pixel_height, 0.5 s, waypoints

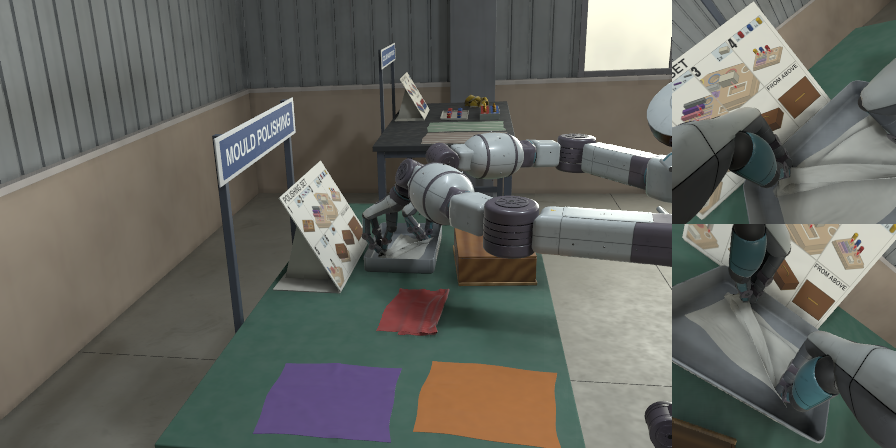R 242 708 1963, 26 96 -5, -94 27 21, 0, tips 15 56 151, 27 60 154, 5 63 155. L 96 682 1838, 0 100 0, 89 0 -45, 0, tips 19 -52 153, 28 -62 155, 6 -62 154. Base. Camera 733, -2 31 95, 100 6 0

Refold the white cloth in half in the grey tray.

R425237021500500500500t508517493i501486494m502491495 L382246047500499500500t505477490i501517493m501508496 B500500500
